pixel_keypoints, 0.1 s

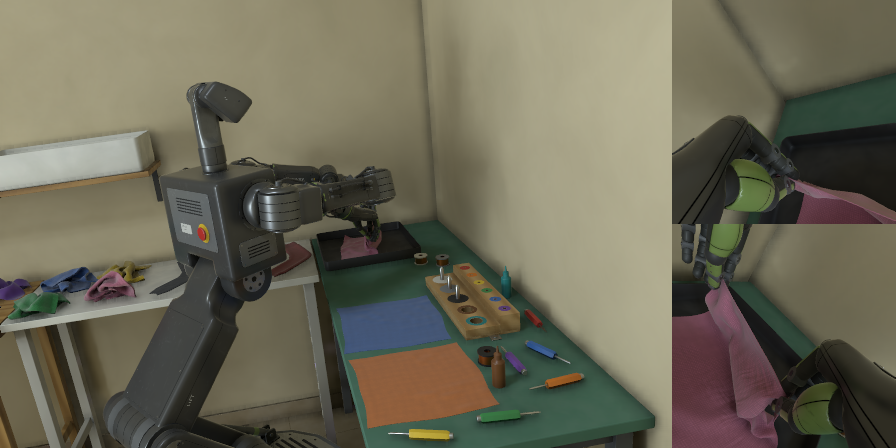R 112 42 1879, 30 85 43, 82 -46 34, 0, tips 16 47 123, 22 53 127, 3 45 125, -13 47 122, -28 49 109. L 130 -35 2040, 36 90 25, -77 43 -47, 0, tips 12 -44 124, 22 -51 126, 2 -49 125, -13 -47 122, -28 -48 109. Base. Camera 663, -12 -95 -29

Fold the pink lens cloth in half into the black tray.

R517474500525523500532516502t505536477i496472486m503490494r500501500l500500500 L519443501529490501533486501t508462477i496525487m503511494l500500500 B500500500
